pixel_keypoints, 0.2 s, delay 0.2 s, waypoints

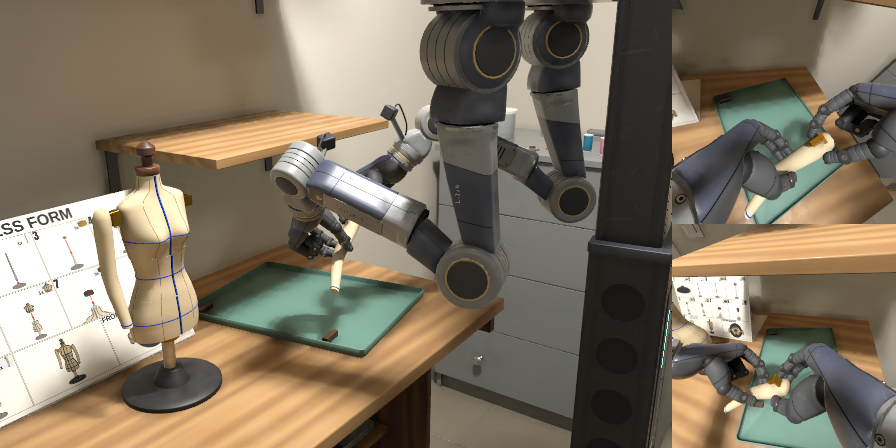R 34 -9 1217, -27 90 -34, -77 1 64, 21, tips 15 28 124, 23 64 125, 6 65 125, -10 42 56, -22 41 51. L 6 42 1184, 65 58 49, 68 -14 -72, 20, tips 15 -28 124, 24 -63 125, 6 -63 126, -10 -43 56, -22 -42 51. Base. Camera 560, -3 -95 -30

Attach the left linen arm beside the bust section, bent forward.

R533408500523491504512492496t501513497i499495498m500494498r499502499l500500500 L458473500512530499494535502t500502500i500498500m501498500r500501500l501502501
